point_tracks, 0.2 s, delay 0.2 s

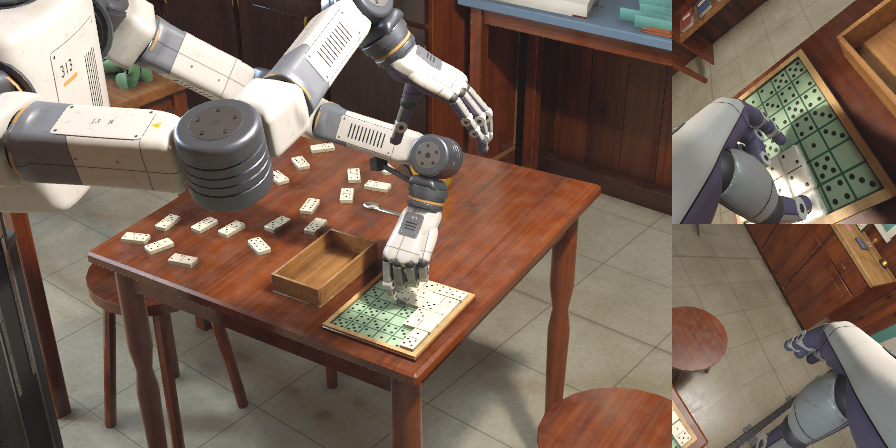R 142 -119 1430, 5 87 49, 99 2 -14, 96, tips 15 -12 123, 21 106 124, 4 106 125, -13 107 122, -28 104 102. L 117 101 1735, 12 79 60, 53 -56 63, 38, tips 15 -10 124, 15 -83 125, 6 -44 74, -10 -39 64, -21 -39 58. Base. Camera 983, -5 -87 -49
0: (438.3, 53.3, 1.371)
1: (396.1, 135.7, 1.438)
2: (480.9, 136.8, 1.422)
3: (0.015, -0.012, 0.123)
4: (0.021, 0.106, 0.124)
5: (0.004, 0.106, 0.125)
6: (-0.013, 0.107, 0.122)
7: (-0.028, 0.104, 0.102)
10: (399.0, 226.9, 1.663)
11: (413.5, 273.4, 1.753)
12: (396.4, 294.2, 1.716)
13: (0.015, -0.010, 0.124)
14: (0.015, -0.083, 0.125)
15: (0.006, -0.044, 0.074)
16: (-0.010, -0.039, 0.064)
17: (-0.021, -0.039, 0.058)
base: (0.000, 0.000, 0.000)

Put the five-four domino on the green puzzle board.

0: (438.2, 53.3, 1.371)
1: (396.0, 135.7, 1.438)
2: (480.9, 136.8, 1.422)
10: (380.3, 207.2, 1.672)
11: (400.1, 257.0, 1.756)
12: (376.4, 274.8, 1.726)
15: (0.006, -0.044, 0.073)
16: (-0.010, -0.040, 0.065)
17: (-0.021, -0.039, 0.059)
